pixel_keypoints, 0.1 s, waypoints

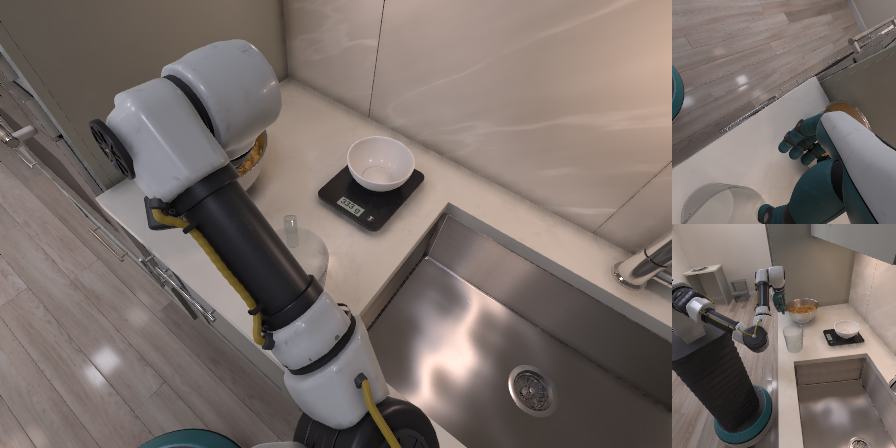R -149 -3 479, 22 53 82, -93 -14 34, 59, tips 15 10 124, 21 83 126, 4 84 125, -12 84 122, -28 87 110. Camera 1550, 4 -58 -81

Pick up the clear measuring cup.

R350478523424554522380560499t500505500i500494500m500493500r500494500l500494500
